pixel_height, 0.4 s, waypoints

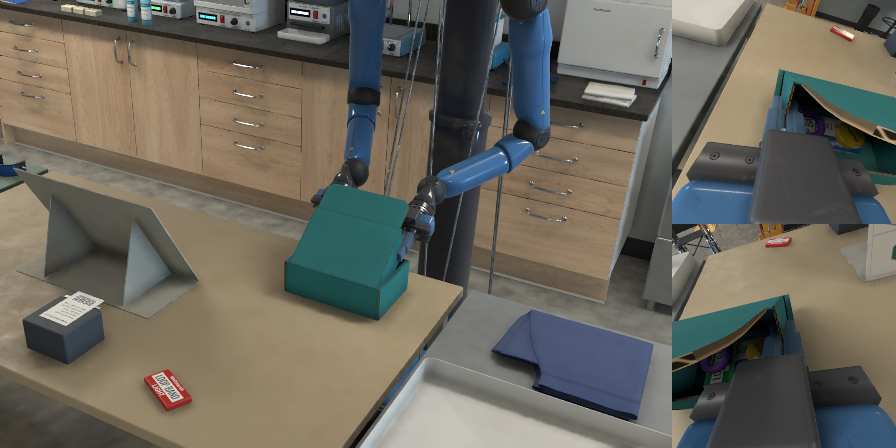R -26 888 1724, -45 37 -81, -87 3 50, 6. L 173 889 1619, -42 37 -83, -90 -4 44, 6. Base. Camera 1007, 1 45 89, 100 -3 0

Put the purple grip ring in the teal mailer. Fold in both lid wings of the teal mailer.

R314232109492500504494 L397255110492500504494 B500500500
